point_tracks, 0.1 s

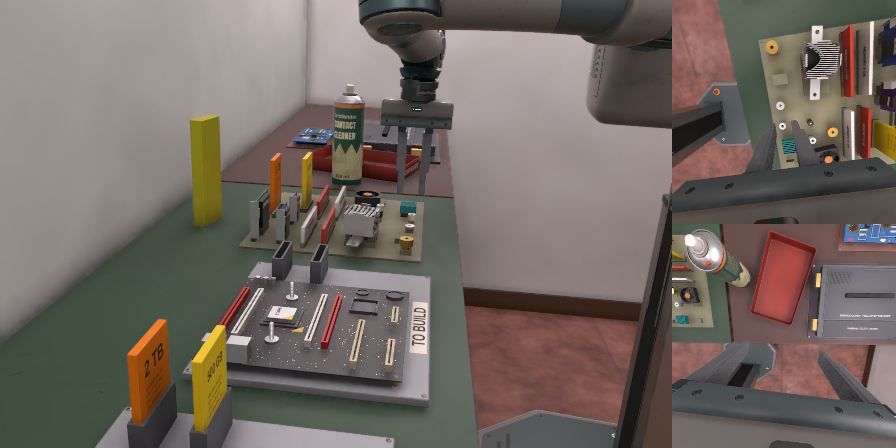R 242 -394 1594, -3 94 33, 27 -31 91, 128. L 144 -71 1230, -4 95 32, -99 -8 12, 28. Base. Camera 411, 3 -94 -33
0: (436.7, 13.2, 1.554)
1: (428.5, 66.6, 1.526)
2: (436.5, 61.8, 1.661)
10: (415.0, 123.6, 1.192)
11: (397.5, 185.1, 1.233)
12: (422.9, 187.0, 1.227)
base: (0.000, 0.000, 0.000)

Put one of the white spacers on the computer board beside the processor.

0: (436.6, 13.3, 1.554)
1: (428.5, 66.6, 1.526)
2: (436.5, 61.9, 1.661)
10: (416.4, 135.9, 1.213)
11: (399.5, 196.0, 1.255)
12: (424.5, 197.8, 1.249)
